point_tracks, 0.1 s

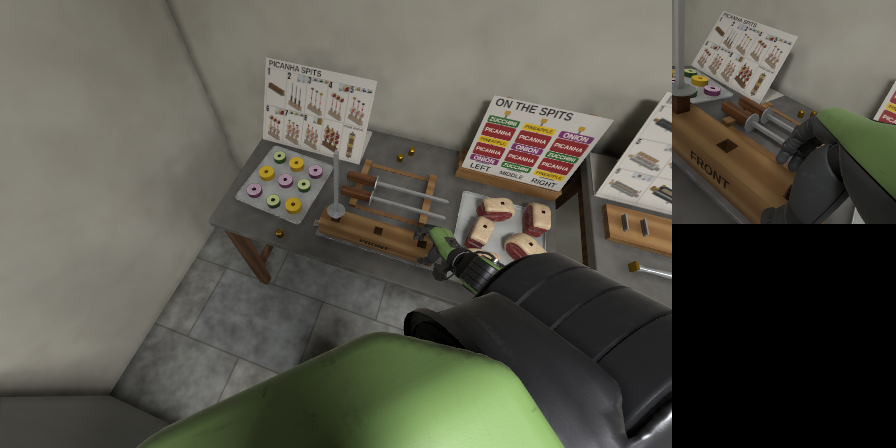R 237 68 829, -31 30 90, 3 -95 32, 48, tips 15 15 124, 24 78 125, 6 78 125, -10 40 66. Base. Camera 895, 0 -50 -87
0: (447.0, 236.1, 0.720)
1: (419.9, 259.0, 0.818)
2: (418.4, 235.4, 0.839)
3: (0.015, 0.015, 0.124)
4: (0.024, 0.078, 0.125)
5: (0.006, 0.078, 0.125)
6: (-0.010, 0.040, 0.066)
base: (0.000, 0.000, 0.000)

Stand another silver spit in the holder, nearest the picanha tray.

0: (449.0, 235.6, 0.720)
1: (420.9, 258.8, 0.816)
2: (420.0, 235.1, 0.839)
3: (0.015, 0.014, 0.124)
4: (0.023, 0.078, 0.125)
